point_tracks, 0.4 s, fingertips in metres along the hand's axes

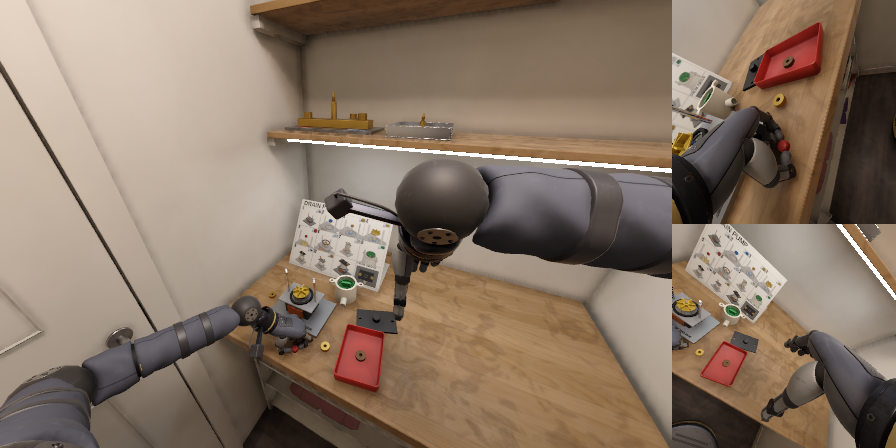R 114 103 378, 0 88 48, 38 -44 81, 96, tips 15 -12 123, 21 106 124, 4 106 125, -13 107 122, -28 104 102. L -123 381 676, 0 88 48, -95 15 -28, 8, tips 17 -30 107, 18 -63 108, 6 -44 74, -10 -40 66, -22 -39 60. Base. Camera 653, 0 -88 -48
0: (415.0, 221.1, 0.320)
1: (397.8, 310.1, 0.330)
2: (406.8, 263.7, 0.425)
3 thumb: (0.015, -0.012, 0.123)
4 index: (0.021, 0.106, 0.124)
5 middle: (0.004, 0.106, 0.125)
6 ring: (-0.013, 0.107, 0.122)
7 little: (-0.028, 0.104, 0.102)
10: (290.4, 322.6, 0.619)
11: (289.5, 350.6, 0.672)
12: (298.8, 347.7, 0.680)
13 thumb: (0.017, -0.030, 0.107)
14 index: (0.018, -0.063, 0.108)
15 middle: (0.006, -0.044, 0.074)
16 ring: (-0.010, -0.040, 0.066)
17 little: (-0.022, -0.039, 0.060)
base: (0.000, 0.000, 0.000)

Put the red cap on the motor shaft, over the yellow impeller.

10: (290.4, 322.7, 0.619)
11: (290.1, 350.5, 0.672)
12: (298.1, 348.0, 0.679)
13 thumb: (0.018, -0.032, 0.105)
14 index: (0.019, -0.058, 0.106)
15 middle: (0.006, -0.043, 0.071)
16 ring: (-0.010, -0.040, 0.063)
17 little: (-0.021, -0.039, 0.057)
